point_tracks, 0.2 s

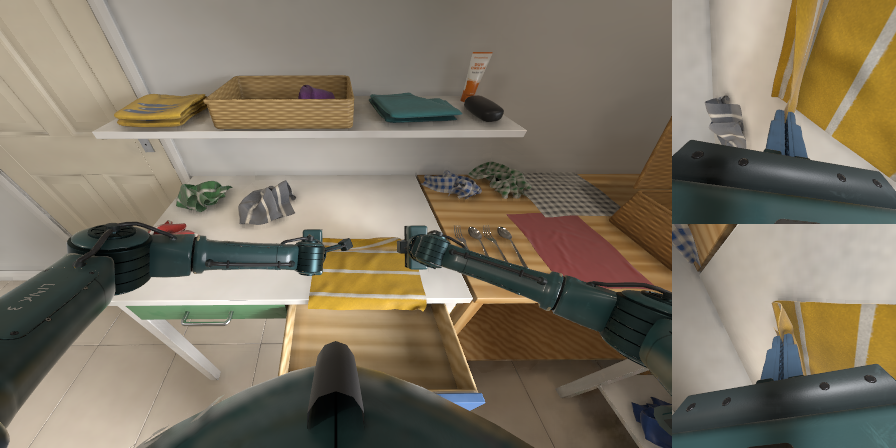R 209 62 719, 1 2 100, 1 100 -2, 2. L -59 70 698, -1 1 100, 1 100 -1, 2. Base. Head 0 43. Camera 1404, 0 -73 -68
0: (417.8, 246.7, 0.599)
1: (404.2, 239.7, 0.720)
2: (404.3, 247.1, 0.719)
10: (311.3, 251.5, 0.578)
11: (314.9, 250.8, 0.698)
12: (314.9, 243.3, 0.698)
base: (0.000, 0.000, 0.000)
head: (0.000, 0.750)

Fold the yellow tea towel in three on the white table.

0: (417.6, 238.6, 0.604)
1: (404.1, 233.1, 0.724)
2: (404.2, 241.0, 0.723)
10: (311.2, 243.2, 0.575)
11: (314.8, 244.0, 0.695)
12: (314.8, 237.0, 0.695)
head: (0.002, 0.748)
